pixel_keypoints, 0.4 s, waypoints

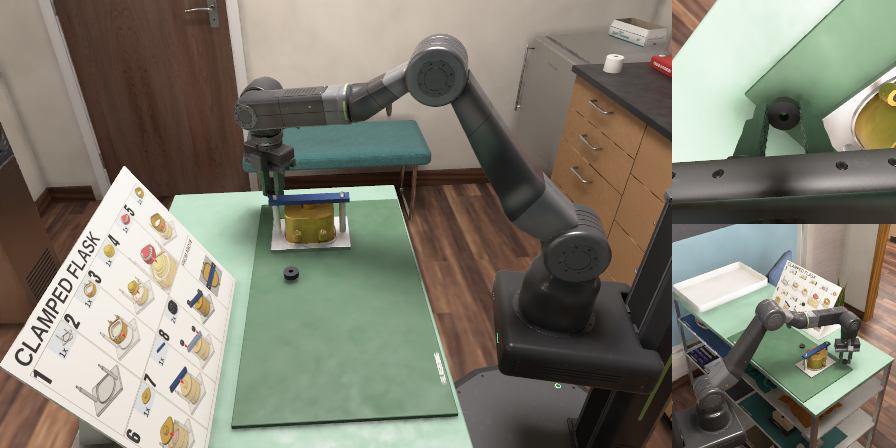R -145 -74 1165, 2 83 56, 82 31 -48, 28. Base. Camera 652, -2 -83 -56

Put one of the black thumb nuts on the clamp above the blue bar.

R429343436430421430439421449 B500500500
